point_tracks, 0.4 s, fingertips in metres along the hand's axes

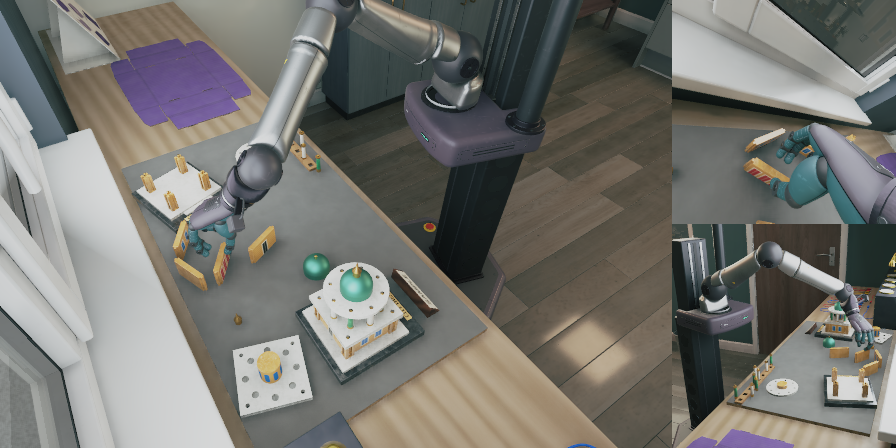R -246 51 939, 0 69 72, -100 -4 4, 28, tips 15 25 124, 24 68 125, 6 68 125, -10 41 66, -21 39 60. Base. Camera 798, -1 -69 -73
0: (203.2, 206.1, 0.853)
1: (227.1, 248.4, 0.938)
2: (204.0, 247.5, 0.940)
3 thumb: (0.015, 0.025, 0.124)
4 index: (0.024, 0.068, 0.125)
5 middle: (0.006, 0.068, 0.125)
6 ring: (-0.010, 0.041, 0.066)
7 little: (-0.021, 0.039, 0.060)
base: (0.000, 0.000, 0.000)

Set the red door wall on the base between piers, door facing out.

0: (204.6, 208.9, 0.857)
1: (228.3, 250.6, 0.943)
2: (205.4, 249.8, 0.945)
4 index: (0.024, 0.069, 0.125)
5 middle: (0.006, 0.069, 0.125)
6 ring: (-0.010, 0.041, 0.065)
